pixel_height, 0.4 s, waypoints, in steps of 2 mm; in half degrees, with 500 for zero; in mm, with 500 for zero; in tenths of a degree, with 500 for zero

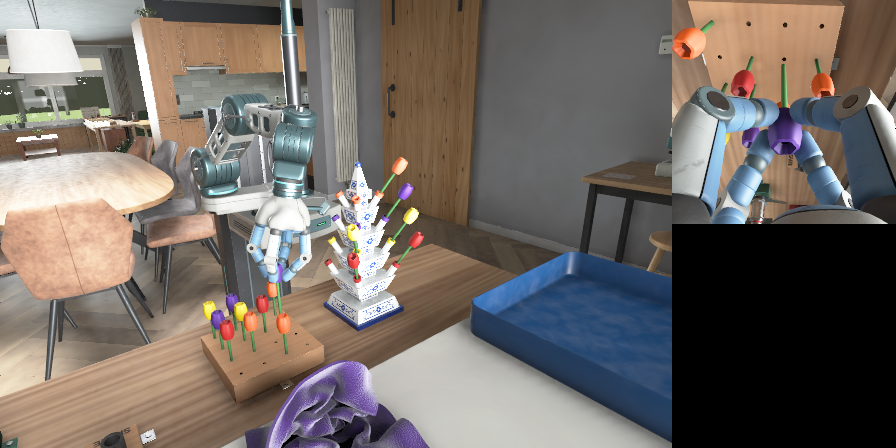R -140 359 766, -20 97 -11, -14 -14 -98, 21, tips 0 -19 156, 20 0 157, 0 20 157, -19 0 157. Base. Camera 1306, -2 32 95, 100 5 0

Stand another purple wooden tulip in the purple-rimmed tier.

R322213528537483488485t500515492i474500484m500475485r526500484 B500500500
